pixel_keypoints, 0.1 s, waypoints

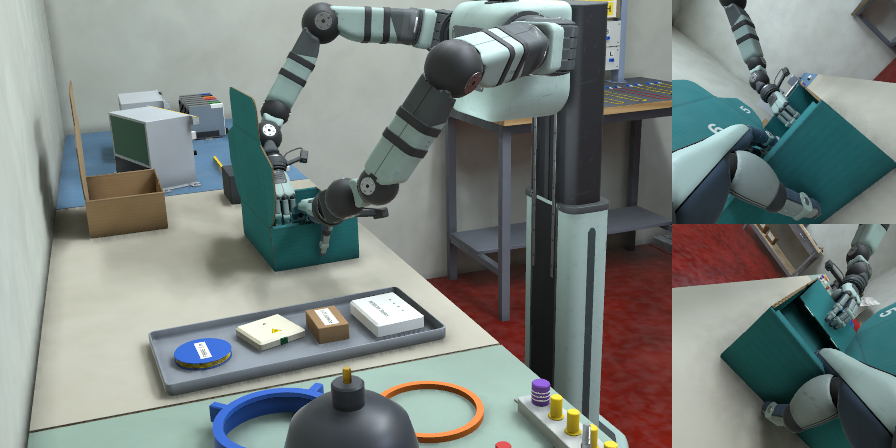R -106 -2 1805, 5 96 29, 28 26 -92, 18, tips 13 24 104, 17 55 105, 4 54 105, -10 55 102. L -41 24 1588, -16 75 64, 42 64 -64, 69, tips 12 -1 106, 17 -82 106, 3 -83 105, -11 -81 102. Base. Camera 537, -5 -95 -29

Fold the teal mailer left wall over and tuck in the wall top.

R447422502449497504454504500t500500500i499500500m499499500r500500500 L486445505487541501471503501t501498500i500502501m500500500r500502500 B500500500
